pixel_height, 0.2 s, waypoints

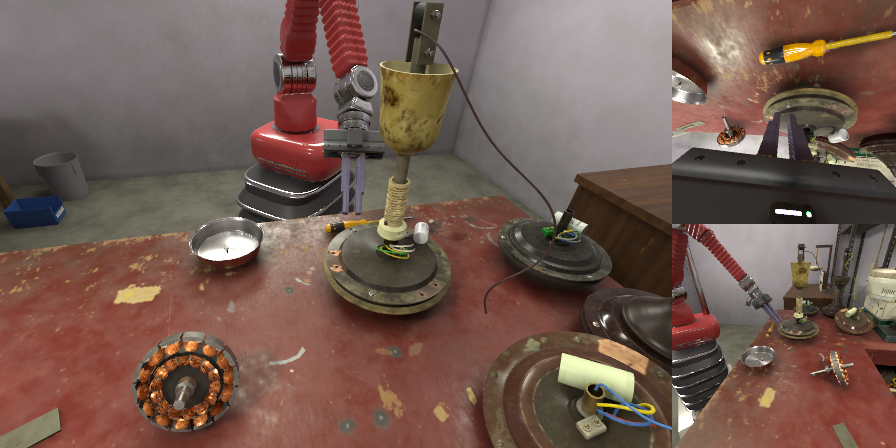R 48 376 607, -1 71 -70, 100 0 -2, 15. Camera 479, 2 57 82, 100 -4 0

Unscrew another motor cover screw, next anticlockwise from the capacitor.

R354217091499498501500
